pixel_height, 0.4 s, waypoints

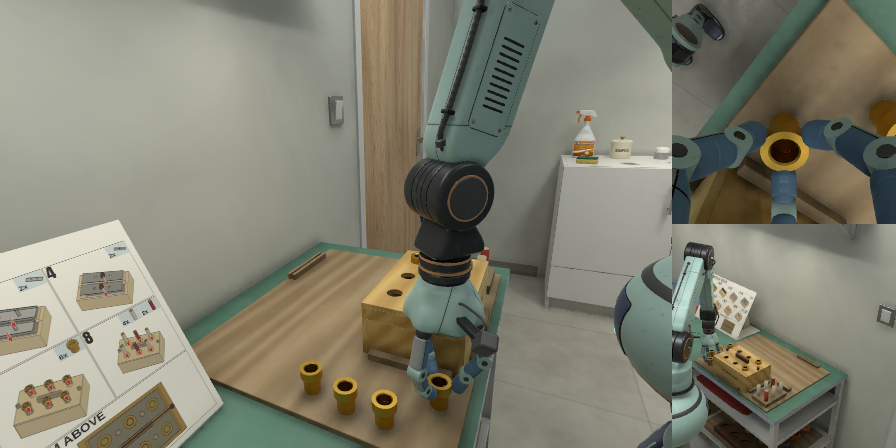R 119 346 400, 0 100 0, -95 0 32, 28, tips 0 -22 147, 19 11 147, -20 11 148. Base. Camera 399, -2 30 95, 100 5 0

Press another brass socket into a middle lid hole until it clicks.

R439378053500500500481t500531481i464479471m537479471 B499500500
